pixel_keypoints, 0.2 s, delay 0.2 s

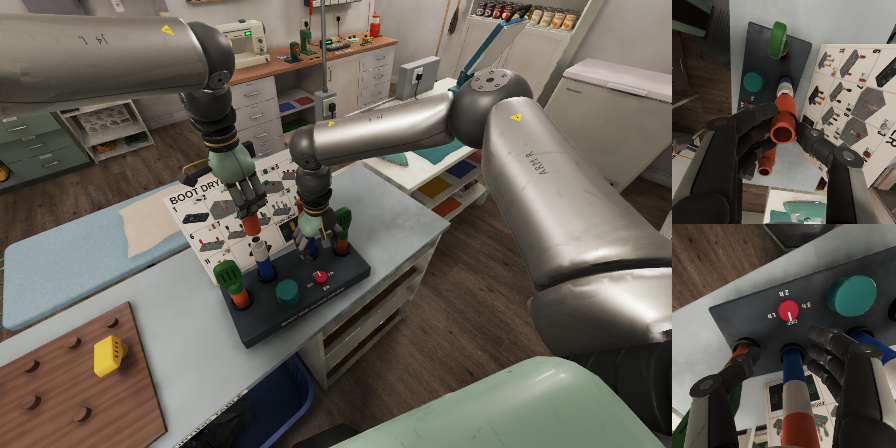R -45 64 718, 0 68 73, -93 27 -24, 54, tips 0 -36 145, 23 35 147, 0 36 147, -23 35 147. L -202 -43 588, 1 69 72, -71 -50 49, 25, tips 0 21 145, 23 -16 146, 0 -22 148, -23 -16 146. Base. Camera 1599, 0 -68 -73

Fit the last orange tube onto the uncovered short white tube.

R480487500496527502468540499t500499500i500500500m500500500r500500500 L394420543407481530414489543t500498499i500499500m500505498r500499500 B500500500
